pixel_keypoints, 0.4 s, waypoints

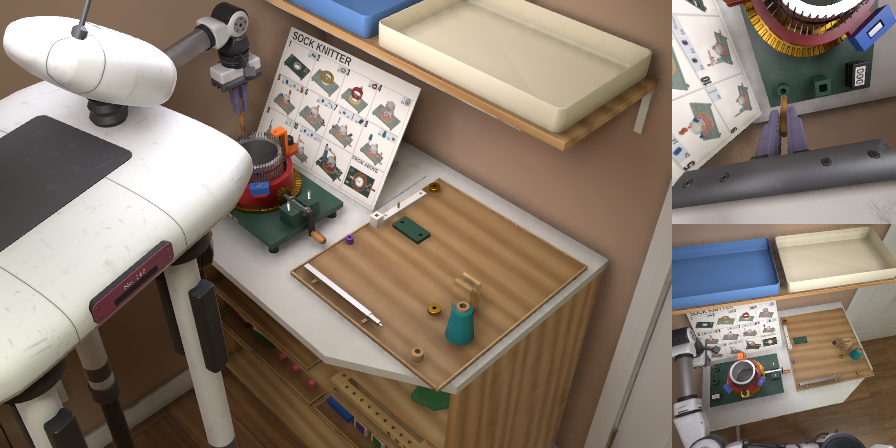R -227 -276 1869, 2 76 66, -74 46 -50, 9. Base. Camera 1179, -2 -75 -66

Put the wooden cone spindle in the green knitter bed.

R400266505408330504401335506 B500500500
